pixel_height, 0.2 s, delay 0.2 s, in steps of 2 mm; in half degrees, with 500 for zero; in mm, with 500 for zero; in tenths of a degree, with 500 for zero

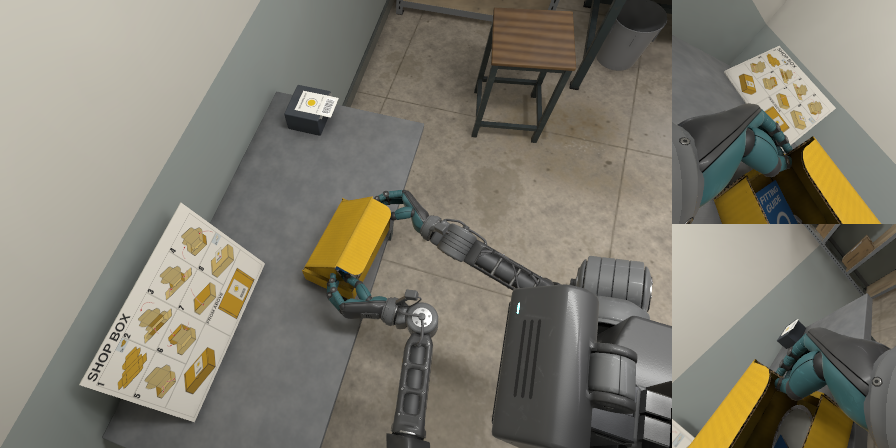R 16 1060 573, -99 13 3, 3 -1 100, 0, tips 16 40 123, 21 56 125, 5 56 124, -13 53 122. L -79 1059 387, -51 12 85, 86 0 51, 3, tips 13 -39 123, 21 -56 124, 4 -58 125, -13 -54 122. Base. Camera 1973, -7 89 45, 100 8 0

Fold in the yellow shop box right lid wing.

R373207455499499499499t501510496i499492497m500497499r500497499 L338275456496488497497t505486495i499507497m500506497r501504498 B500500500
